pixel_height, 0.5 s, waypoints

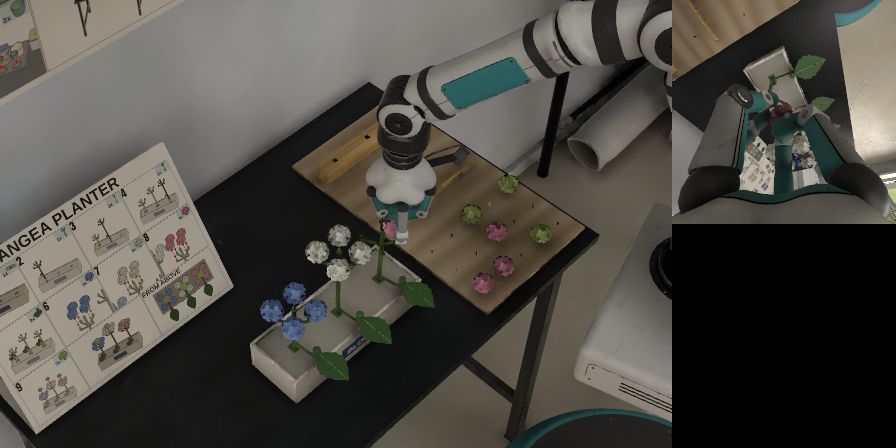R 96 1308 1125, 0 100 0, -57 0 -82, 33, tips 0 -24 147, -11 5 125, 16 21 147, 12 -18 98, -24 -8 147. Base. Camera 1545, 0 76 65, 100 0 0

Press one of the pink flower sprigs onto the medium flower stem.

R386224241500486500496t500500500i499500499m497497498r499501503l505503498 B500500500
